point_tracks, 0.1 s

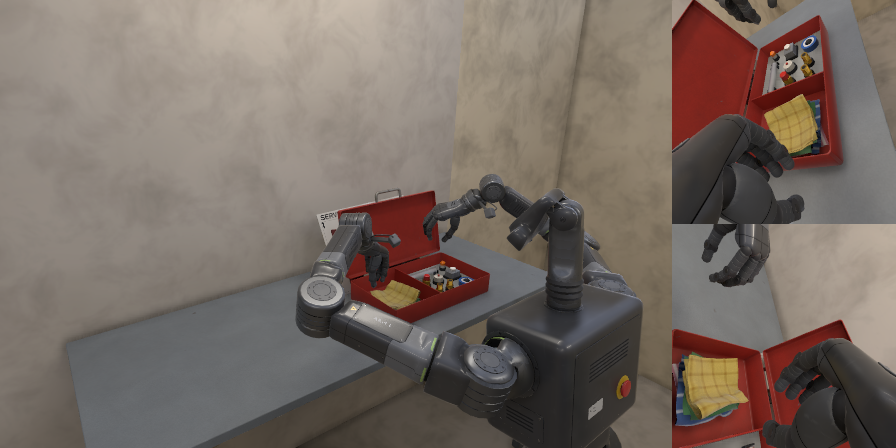R 318 41 1425, -18 80 57, -98 -19 -6, 30, tips 15 24 125, 21 69 125, 4 69 125, -12 70 121, -27 72 109. L 119 160 1302, 1 94 34, -52 30 -80, 26, tips 15 -26 124, 21 -67 126, 4 -67 126, -12 -68 122, -28 -70 109. Base. Camera 782, -1 -94 -34
0: (449.0, 204.4, 1.357)
1: (444.2, 237.4, 1.426)
2: (428.8, 234.5, 1.424)
3: (0.015, 0.024, 0.125)
4: (0.021, 0.069, 0.125)
5: (0.004, 0.069, 0.125)
6: (-0.012, 0.070, 0.121)
7: (-0.027, 0.072, 0.109)
10: (377.4, 240.1, 1.261)
11: (372.8, 282.3, 1.283)
12: (380.0, 275.9, 1.320)
13: (0.015, -0.026, 0.124)
14: (0.021, -0.067, 0.126)
15: (0.004, -0.067, 0.126)
16: (-0.012, -0.068, 0.122)
17: (-0.028, -0.070, 0.109)
base: (0.000, 0.000, 0.000)

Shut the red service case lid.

0: (445.9, 197.8, 1.373)
1: (439.0, 230.2, 1.445)
2: (424.1, 225.3, 1.446)
3: (0.015, 0.025, 0.125)
4: (0.021, 0.069, 0.126)
5: (0.004, 0.069, 0.126)
10: (371.4, 241.7, 1.243)
11: (367.6, 284.3, 1.267)
12: (373.9, 277.0, 1.306)
14: (0.021, -0.068, 0.125)
15: (0.004, -0.068, 0.126)
16: (-0.012, -0.067, 0.121)
17: (-0.028, -0.070, 0.110)
